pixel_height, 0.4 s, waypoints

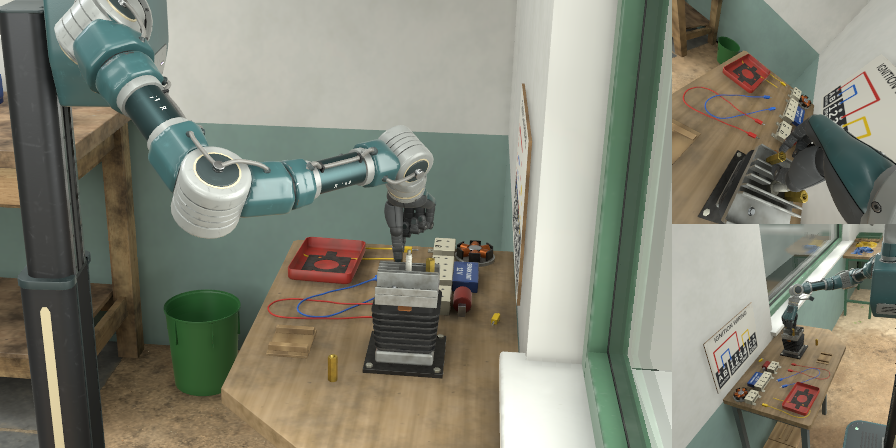R 108 648 1576, 0 100 -1, 19 1 98, 9, tips 15 29 124, 16 64 125, 7 43 73, -10 39 63, -22 39 57. Base. Camera 829, 0 36 93, 100 0 0

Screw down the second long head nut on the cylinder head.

R398248181501402500501t499500500i500499500m500500501r500501502l501500502 B500500500
